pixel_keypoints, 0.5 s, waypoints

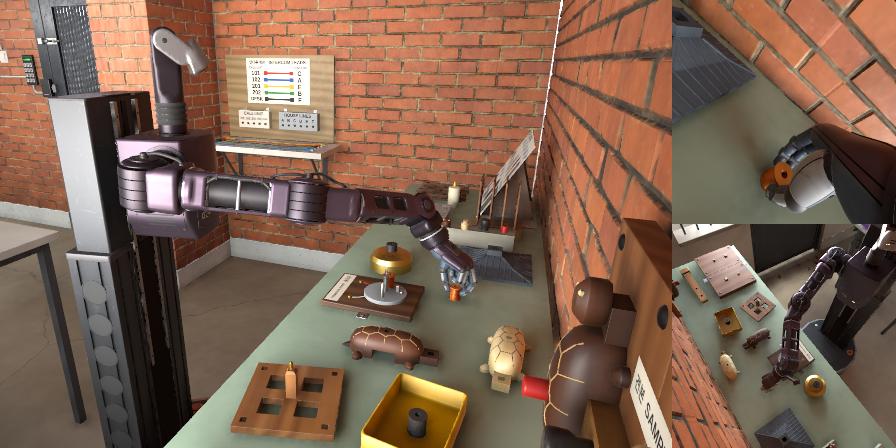R 270 146 1040, -1 94 33, 91 14 -39, 20, tips 13 23 104, 20 55 105, 5 56 105, -8 34 51, -18 34 46. Base. Camera 506, 1 -94 -33

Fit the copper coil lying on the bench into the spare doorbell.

R622471472611547470622550475t501516495i499493498m500493497r500501497l500501498
